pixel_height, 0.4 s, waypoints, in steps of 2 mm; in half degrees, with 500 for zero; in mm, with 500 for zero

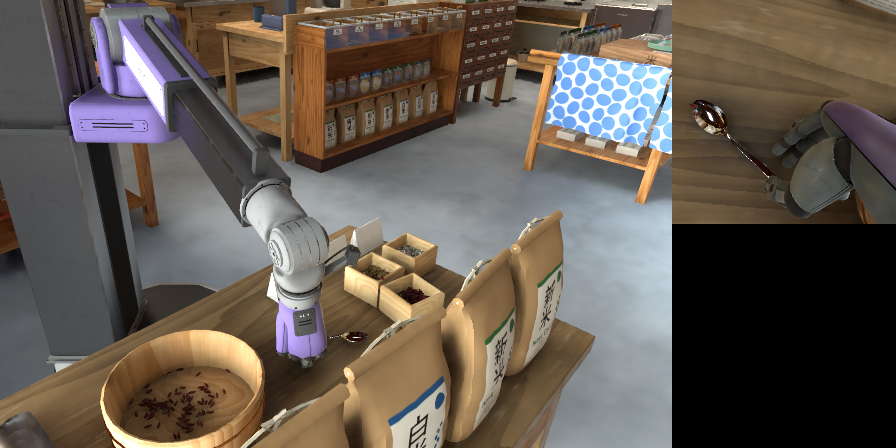R -34 588 690, -17 71 69, 22 71 -67, 21, tips 15 31 122, 24 69 123, 6 64 123, -9 30 75, -18 31 66. Camera 1300, 1 47 88, 100 -3 0

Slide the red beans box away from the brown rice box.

R306305397500500500499t500499500i500495500m500500500r500501503l500502505
